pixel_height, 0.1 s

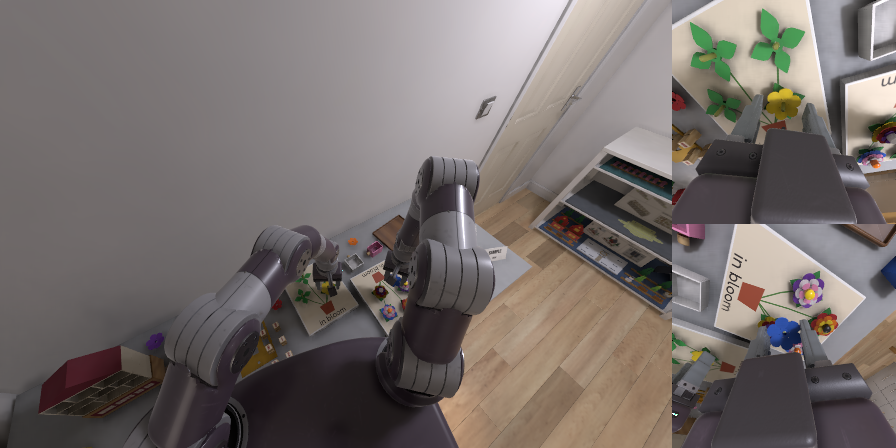R 202 761 391, 0 100 -1, 94 0 -35, 44. L -29 813 395, 0 100 0, 100 0 3, 58. Base. Head -17 50. Camera 872, 0 77 64, 100 0 0

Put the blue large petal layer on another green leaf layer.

R388276110500497500499 L322281095 B500500500 E501500
